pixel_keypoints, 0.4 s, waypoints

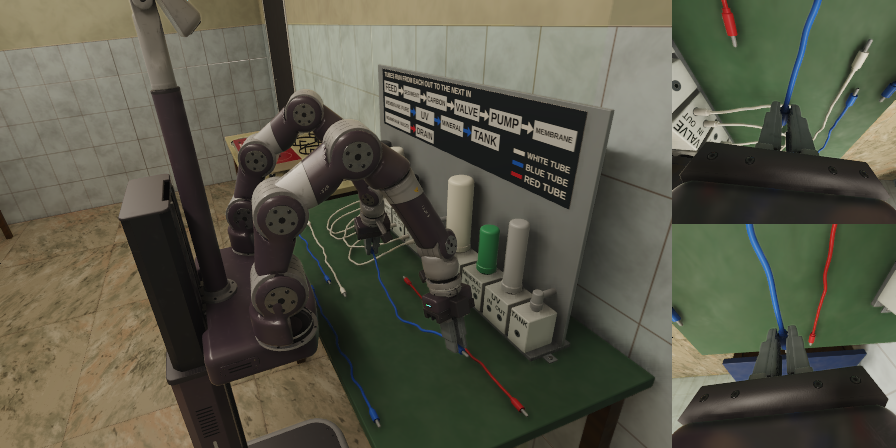R 254 252 889, 23 95 21, 87 -30 39, 13. L 107 74 1264, 4 71 70, -98 17 -12, 13. Base. Camera 759, -9 -89 -46

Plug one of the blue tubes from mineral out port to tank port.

R614578489625655500630647499 L548488451548534456554533450 B500500500
